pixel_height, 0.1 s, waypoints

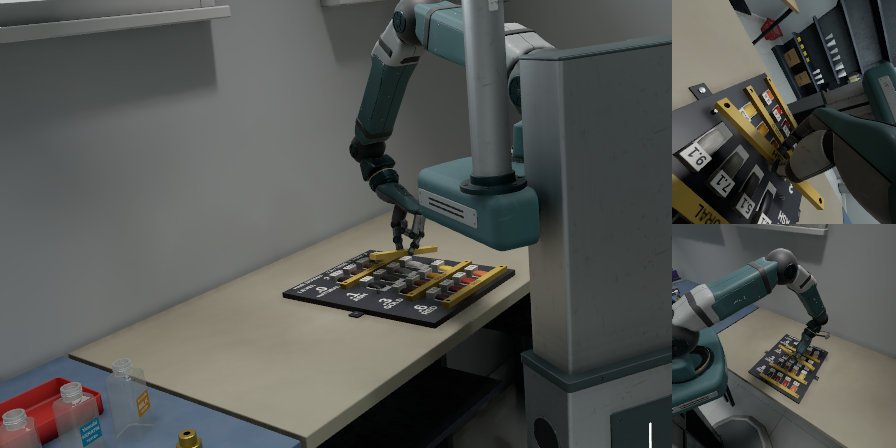R 92 504 1601, -20 95 -25, 79 1 -62, 4, tips 16 34 125, 16 61 126, 7 44 66. Base. Camera 582, -3 26 96, 99 11 0

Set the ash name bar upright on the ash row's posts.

R404247078500499500496t501505499i501495499m500500500 B499500500
